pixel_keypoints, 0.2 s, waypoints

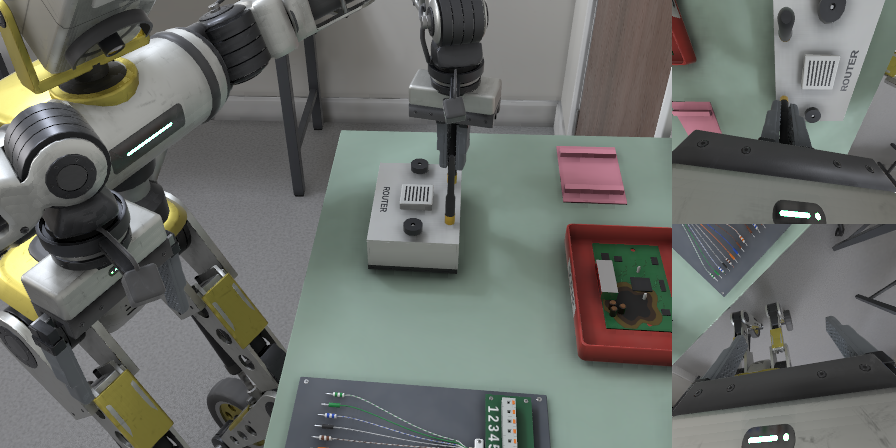R -186 106 678, 7 75 66, -56 58 -59, 110. L 161 -91 1034, 8 75 66, -93 -18 31, 11. Base. Camera 725, -7 -75 -66

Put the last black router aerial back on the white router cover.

R257529499 L617289501607397502623406499 B500500500
